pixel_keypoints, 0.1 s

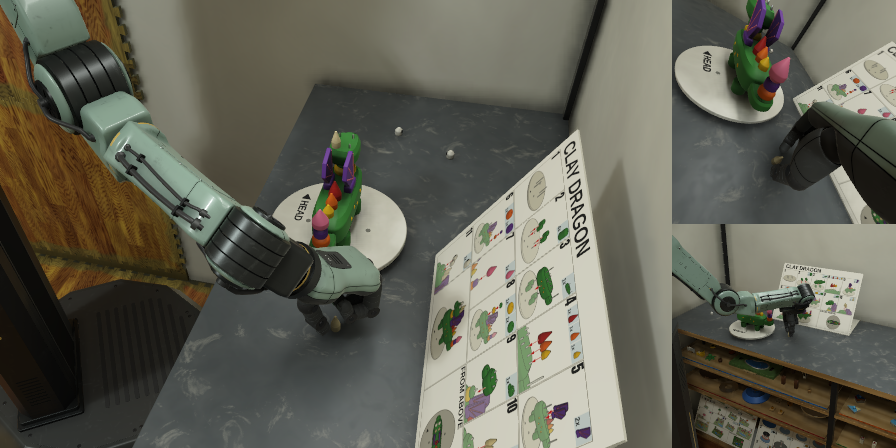R 0 129 857, 1 72 69, 82 -40 41, 12, tips 19 34 149, 21 78 150, 8 53 89, -13 48 79. Base. Camera 715, -1 -72 -69

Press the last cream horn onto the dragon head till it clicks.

R498553505491647505507633503t500500500i500500500m499499499r500501500 B500500500
